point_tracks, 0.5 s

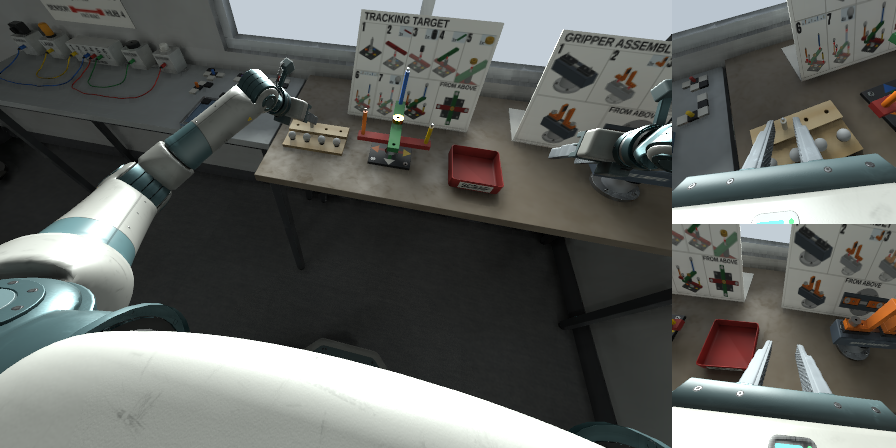R 538 -157 587, 21 -19 96, 96 25 -16, 44. L -89 -341 817, 34 -16 93, 88 39 -25, 34. Base. Camera 567, 0 -54 -84
0: (610.8, 150.4, 0.472)
1: (552.3, 152.2, 0.592)
2: (582.7, 157.9, 0.582)
10: (288.5, 107.2, 0.706)
11: (314.6, 119.5, 0.810)
12: (300.3, 114.7, 0.824)
base: (0.000, 0.000, 0.000)

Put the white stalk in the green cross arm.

0: (610.8, 150.4, 0.472)
1: (552.3, 152.1, 0.592)
2: (582.7, 157.8, 0.582)
10: (293.6, 110.6, 0.733)
11: (318.2, 122.0, 0.838)
12: (304.2, 117.3, 0.851)
